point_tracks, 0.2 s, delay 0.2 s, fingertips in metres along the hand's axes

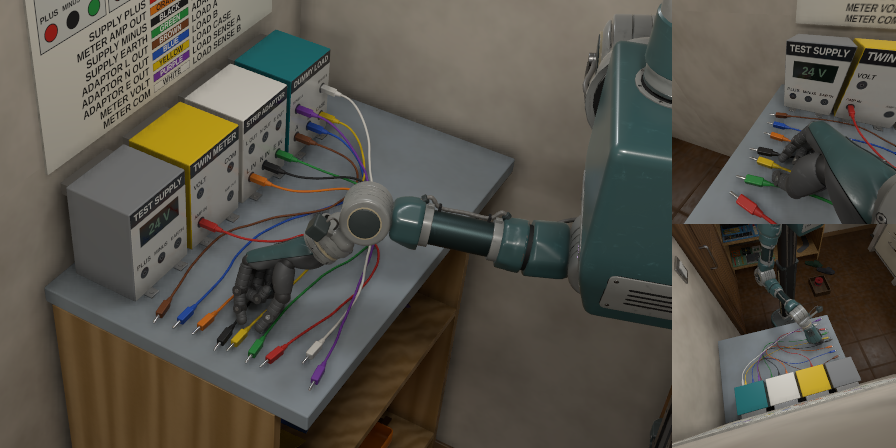R -116 132 1538, -32 94 15, -86 -35 37, 5, tips 15 32 125, 15 61 126, 7 44 75, -10 40 66, -22 39 60. Base. Camera 1104, 6 -77 -63
0: (277.9, 237.1, 1.521)
1: (258.9, 321.4, 1.534)
2: (243.7, 314.5, 1.543)
3 thumb: (0.015, 0.032, 0.125)
4 index: (0.015, 0.061, 0.126)
5 middle: (0.007, 0.044, 0.075)
6 ring: (-0.010, 0.040, 0.066)
7 little: (-0.022, 0.039, 0.060)
base: (0.000, 0.000, 0.000)

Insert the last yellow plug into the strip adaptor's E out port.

0: (277.8, 239.1, 1.522)
1: (258.8, 323.3, 1.535)
2: (243.5, 316.3, 1.545)
4 index: (0.015, 0.062, 0.126)
6 ring: (-0.010, 0.041, 0.065)
7 little: (-0.021, 0.039, 0.059)
